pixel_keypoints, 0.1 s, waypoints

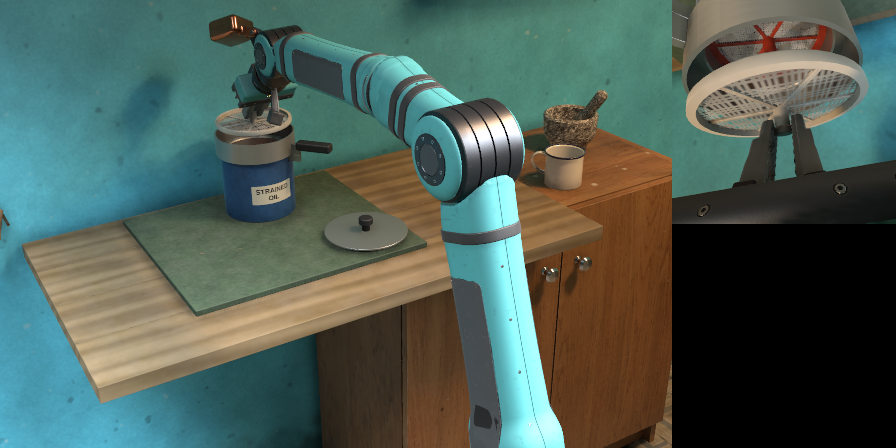R -164 -224 1825, -31 36 88, -88 24 -41, 16. Base. Camera 827, -4 -90 -44

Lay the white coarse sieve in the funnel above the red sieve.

R432305507422347505413350508 B500500501
